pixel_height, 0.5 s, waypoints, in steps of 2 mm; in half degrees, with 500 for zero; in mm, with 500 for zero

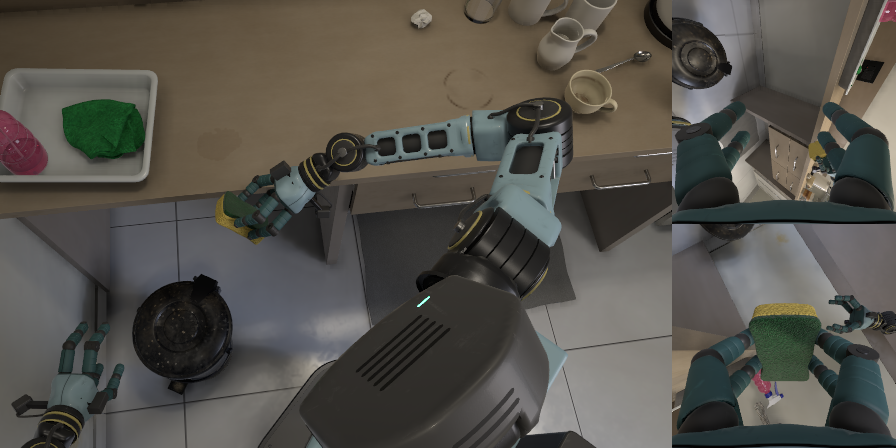R -96 968 399, -79 51 -34, 8 -46 -88, 45, tips 19 -30 131, 19 31 131, -19 31 131, -19 -31 131. L -332 1004 161, 9 56 83, -9 -82 56, 80, tips 19 48 131, 19 -48 131, -19 -48 131, -19 48 131. Camera 1847, 6 93 37, 100 -6 0

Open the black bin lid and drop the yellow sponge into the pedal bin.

R235268416488526515485t500504500i500495499m500495499r500505499 L105364382508453510501t500500500i500500500m500500500r500500500
